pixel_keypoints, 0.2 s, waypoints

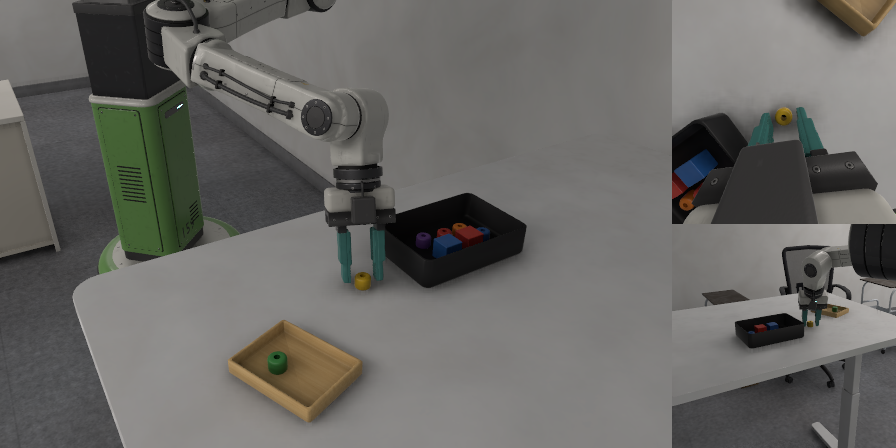R 38 69 871, 5 98 17, -99 7 -11, 36. Camera 516, 0 -87 -50

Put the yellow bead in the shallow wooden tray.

R522450500536570499513574502
